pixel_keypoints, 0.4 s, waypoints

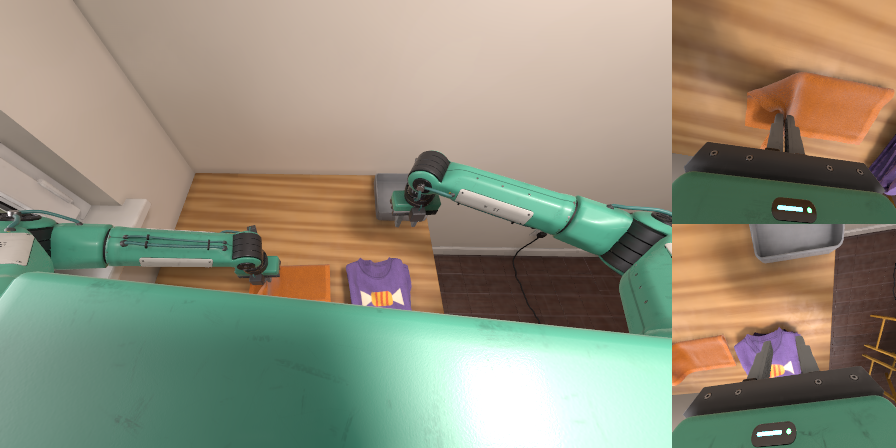R 196 -5 738, 0 50 87, 100 -3 2, 34. L -211 164 798, 0 49 87, 100 -2 2, 4. Base. Head 6 60. Camera 857, 0 -50 -87

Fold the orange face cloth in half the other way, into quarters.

R580459500 L427554485438576487433576487 B500500500
